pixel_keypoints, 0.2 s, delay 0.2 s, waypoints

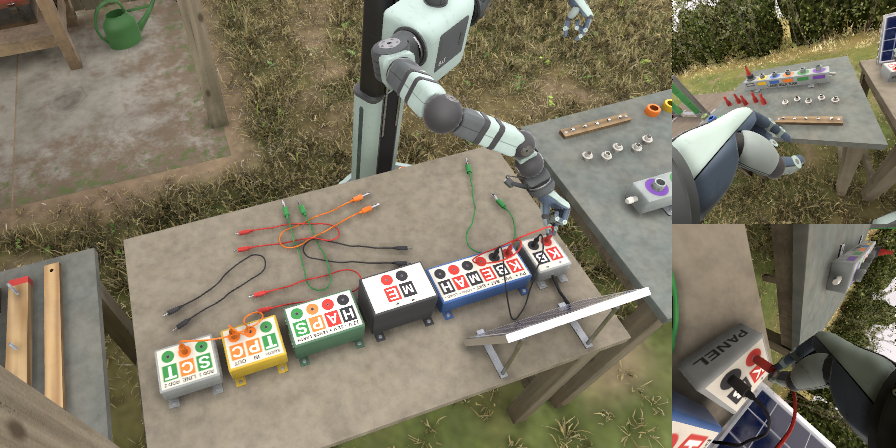R 576 19 1386, -4 99 14, 96 0 27, 0, tips 13 32 105, 13 47 106, 5 36 54, -8 34 49. L 749 -599 1645, -31 85 42, -82 -47 33, 14, tips 13 -20 104, 13 -58 105, 6 -37 62, -9 -34 55. Base. Camera 1238, 0 -58 -81

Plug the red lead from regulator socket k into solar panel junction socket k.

R713449512706515512712515512t502521491i504479491m500501499r500501498 L753160500729216499737220501t500500500i500500500m499500500r500500500 B500500500
